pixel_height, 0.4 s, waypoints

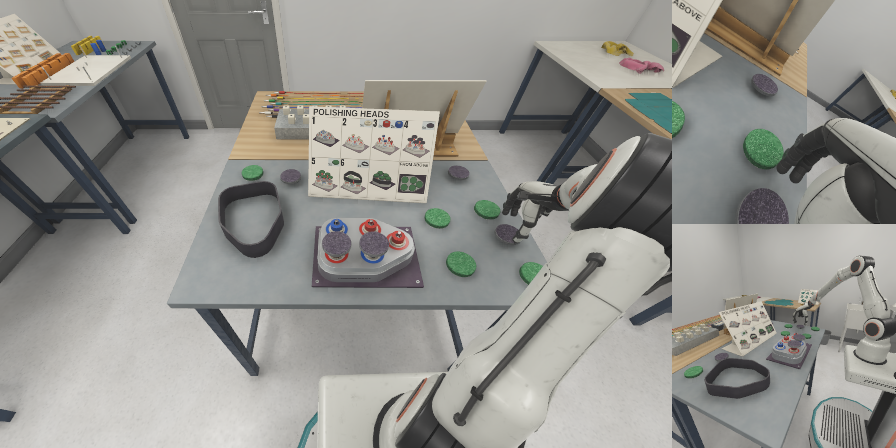R 541 651 580, 0 100 0, 21 0 98, 90, tips 21 11 177, 34 122 178, 8 122 178, -14 57 94, -30 56 84. Base. Camera 713, 0 75 66, 100 0 0

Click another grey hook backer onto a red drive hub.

R509231028500500500499t500500500i500500500m500500500r500500500l500500500
